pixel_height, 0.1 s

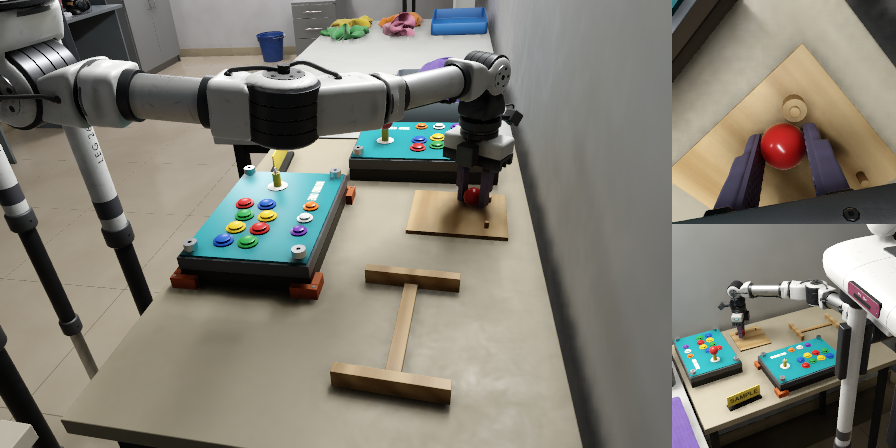R 221 456 808, -1 100 -2, 72 -1 -69, 33. Base. Camera 480, -4 52 85, 100 7 0

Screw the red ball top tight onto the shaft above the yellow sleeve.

R472190035500499500467 B500500500
